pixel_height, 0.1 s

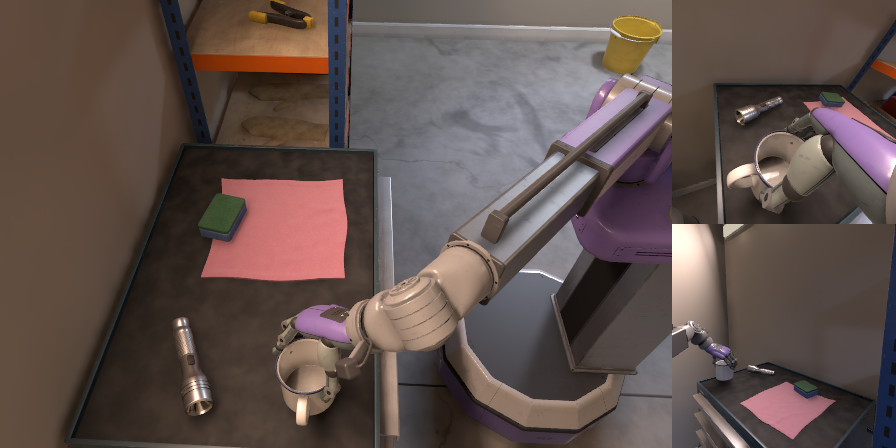R -47 665 311, -27 93 -26, -70 0 72, 78, tips 14 0 123, 22 96 121, 3 90 123, -12 90 120, -28 91 104. Camera 760, 0 75 66, 100 0 0

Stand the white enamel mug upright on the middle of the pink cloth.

R301365095500501500485t502524500i499482502m500496499r500500500l500500500
